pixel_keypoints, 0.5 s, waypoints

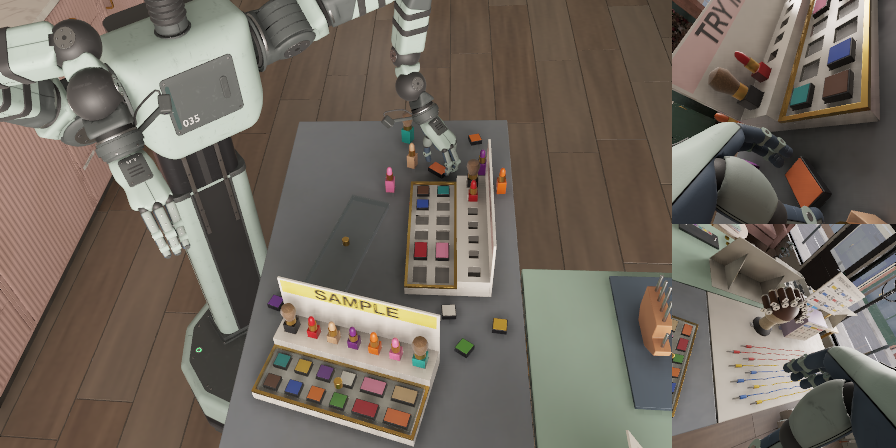R -239 0 960, 10 68 73, 52 58 -62, 81, tips 13 -10 103, 18 89 104, 3 90 105, -11 90 102. L 246 -144 1611, 10 68 73, -68 -49 55, 52, tips 12 -7 104, 20 -72 105, 5 -72 105, -8 -34 55. Base. Camera 1120, -10 -68 -72

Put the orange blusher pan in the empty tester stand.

R307405500321469500346530500 L601355504t500500500i500500500m500500500r500500500 B500500500
